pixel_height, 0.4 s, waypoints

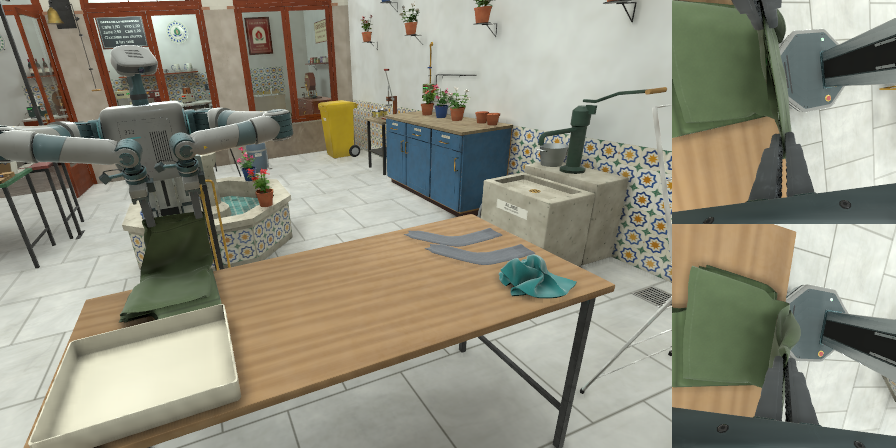R -661 462 1228, -9 96 26, -34 -27 90, 5. L -517 463 1283, -10 96 26, -35 -27 90, 6. Base. Camera 728, -3 39 92, 100 7 0

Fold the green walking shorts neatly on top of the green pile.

R150229253501500501495 L199220252501500500501 B500500500
